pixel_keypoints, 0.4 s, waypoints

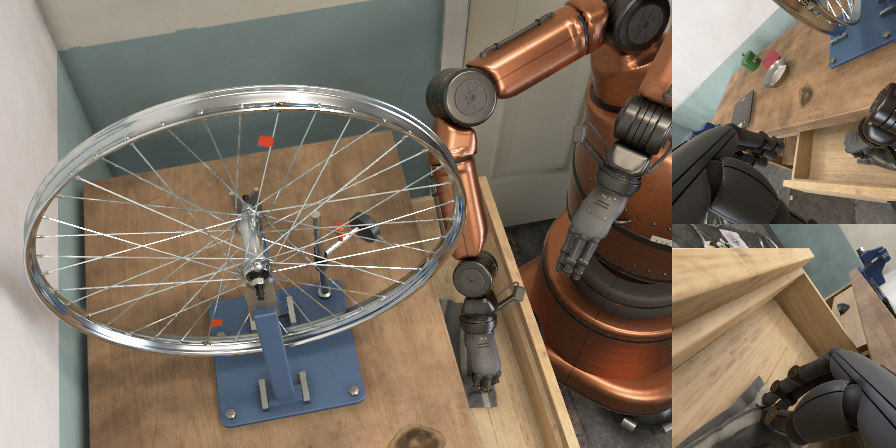R 268 279 1578, 2 61 80, 14 79 -60, 0, tips 13 32 104, 20 43 105, 6 45 105, -8 34 55. L 372 31 1343, 5 55 83, 57 -70 43, 81, tips 13 10 103, 18 -89 104, 3 -89 105, -11 -90 102. Camera 2245, -5 -55 -83

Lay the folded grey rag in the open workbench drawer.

R657687510652726510655741510t500501499i500500500m499498500r500500500 L755462501
